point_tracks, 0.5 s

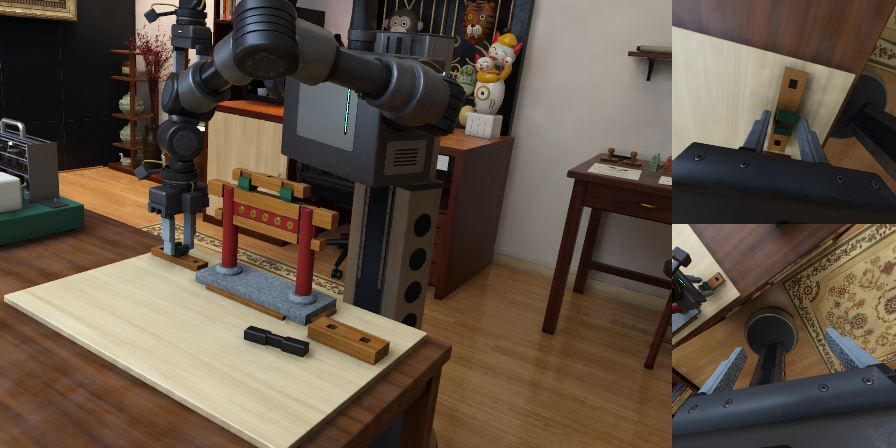R -330 -321 1308, -9 95 29, -60 -29 75, 110. L -306 42 1132, -9 95 29, 55 -20 81, 37. Camera 1209, 9 -95 -30
0: (189.8, 24.8, 1.274)
1: (201.0, 83.9, 1.260)
2: (177.2, 77.9, 1.357)
10: (178.8, 184.7, 1.096)
11: (189.4, 241.1, 1.155)
12: (166.6, 247.8, 1.108)

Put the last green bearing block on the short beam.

0: (189.8, 24.9, 1.274)
1: (201.0, 83.9, 1.260)
2: (177.2, 77.9, 1.357)
10: (178.7, 184.7, 1.097)
11: (182.2, 243.1, 1.141)
12: (174.1, 245.5, 1.124)
